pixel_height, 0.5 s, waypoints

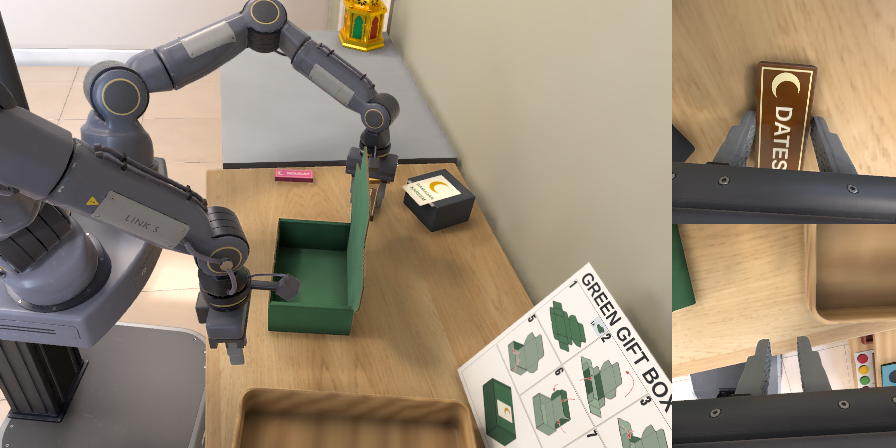R -88 721 532, 9 100 1, 1 0 -100, 24. L 142 824 1049, -2 100 -8, -98 0 19, 51. Base. Camera 842, 6 65 76, 100 -9 0

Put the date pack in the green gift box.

R237347121 L365199016500500500490 B500500500
